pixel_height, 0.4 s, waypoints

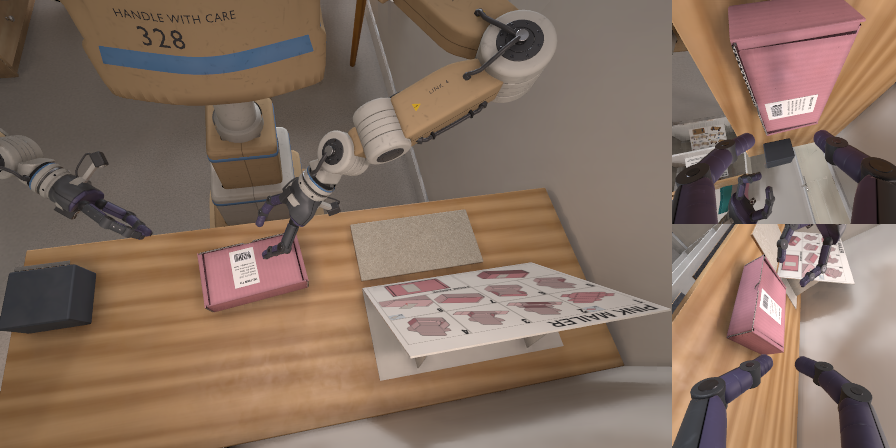R -322 605 225, 83 36 -42, 14 -87 -47, 21, tips 0 -19 146, 0 19 146. L -94 620 228, -60 72 -34, 27 -21 -94, 58, tips 0 38 146, 0 -37 147. Base. Camera 754, 7 92 38, 100 -7 0

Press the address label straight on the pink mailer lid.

R139231149500500500499i500500501 L308218159501500500502t500500500i500499500 B500500500
